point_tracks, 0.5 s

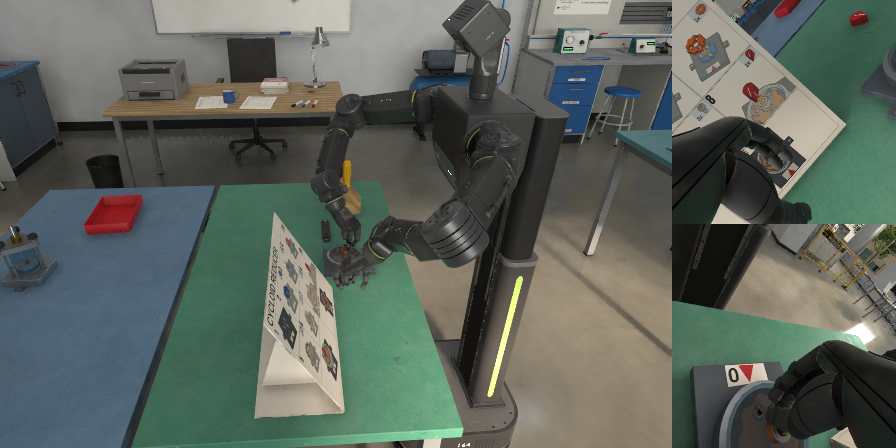R 46 55 1427, 0 86 52, 72 36 -60, 4, tips 13 30 104, 20 47 105, 5 47 105, -9 35 50, -18 34 45. L 44 162 1220, 0 86 52, 99 5 -9, 42, tips 12 -12 104, 20 -67 105, 5 -67 105, -8 -34 55, -18 -33 50. Base. Camera 854, 0 -86 -51
0: (350.3, 207.2, 1.365)
1: (347.0, 239.3, 1.434)
2: (352.6, 242.2, 1.420)
3: (0.013, 0.030, 0.104)
4: (0.020, 0.047, 0.105)
5: (0.005, 0.047, 0.105)
6: (-0.009, 0.035, 0.050)
7: (-0.018, 0.034, 0.045)
10: (352.5, 246.5, 1.158)
11: (363.3, 284.6, 1.217)
12: (340.1, 283.1, 1.222)
13: (0.012, -0.012, 0.104)
14: (0.020, -0.067, 0.105)
15: (0.005, -0.067, 0.105)
16: (-0.008, -0.034, 0.055)
17: (-0.018, -0.033, 0.050)
base: (0.000, 0.000, 0.000)

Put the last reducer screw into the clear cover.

0: (350.5, 208.8, 1.369)
1: (347.6, 241.0, 1.437)
2: (352.3, 243.5, 1.425)
3: (0.013, 0.036, 0.102)
4: (0.019, 0.044, 0.104)
5: (0.005, 0.045, 0.104)
10: (352.4, 246.5, 1.158)
11: (363.3, 284.6, 1.217)
12: (340.0, 283.1, 1.222)
15: (0.005, -0.066, 0.105)
17: (-0.017, -0.033, 0.050)
